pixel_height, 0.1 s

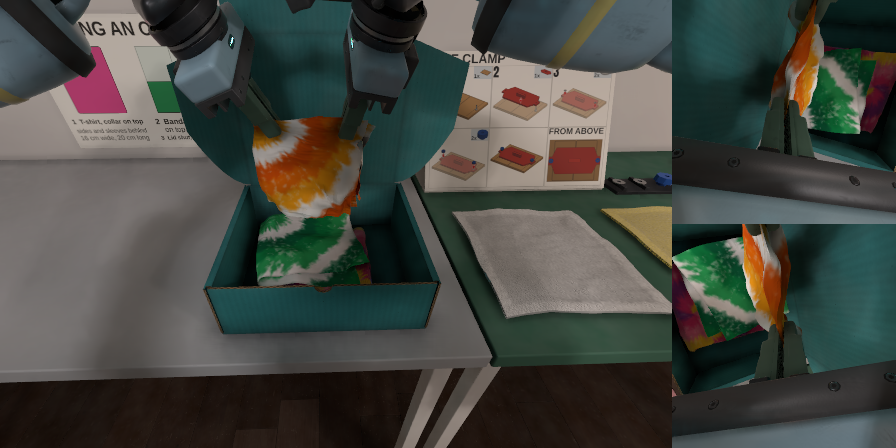R 15 143 393, -23 90 37, -4 -39 92, 3. L -86 140 393, 39 84 37, 3 39 -92, 3. Base. Head 0 38. Camera 370, 0 61 79, 100 0 0

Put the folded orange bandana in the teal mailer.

R347143204505500500497 L271141206505500501497 B500500500
